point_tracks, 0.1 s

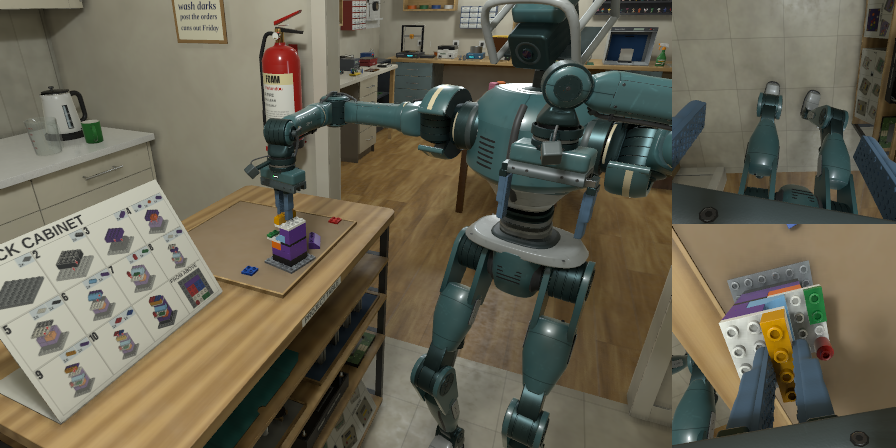R -128 -26 1158, 1 90 43, -80 -25 55, 14. L 324 -7 732, 1 90 43, -77 -27 58, 110. Base. Camera 613, -1 -90 -43
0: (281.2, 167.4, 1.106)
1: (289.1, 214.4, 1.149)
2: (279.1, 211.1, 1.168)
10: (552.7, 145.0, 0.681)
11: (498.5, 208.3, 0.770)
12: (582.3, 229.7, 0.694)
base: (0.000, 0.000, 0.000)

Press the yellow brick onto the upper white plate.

0: (281.3, 167.8, 1.107)
1: (290.8, 215.4, 1.146)
2: (277.6, 211.0, 1.171)
10: (551.7, 144.8, 0.681)
11: (497.7, 208.3, 0.770)
12: (581.5, 229.5, 0.694)
